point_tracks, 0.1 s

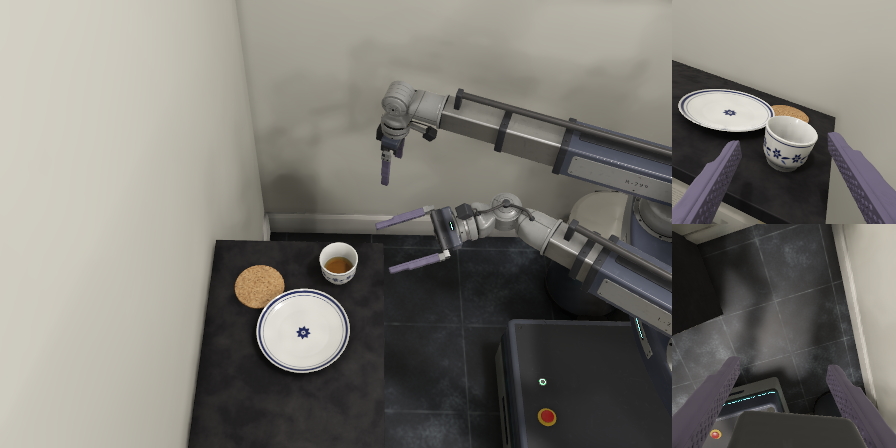R 135 -138 1936, 0 56 83, 40 -76 52, 80. L 103 45 1570, -96 29 1, -28 -93 24, 80. Camera 2270, -1 -56 -83
0: (394.1, 133.4, 1.837)
1: (383.4, 181.0, 1.910)
2: (398.5, 151.2, 1.962)
10: (446.2, 228.5, 1.569)
11: (380.0, 222.4, 1.582)
12: (395.0, 270.2, 1.558)

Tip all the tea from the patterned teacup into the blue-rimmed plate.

0: (394.1, 133.5, 1.837)
1: (383.4, 181.1, 1.910)
2: (398.4, 151.3, 1.962)
10: (441.2, 224.8, 1.576)
11: (375.9, 220.9, 1.601)
12: (390.0, 264.8, 1.555)
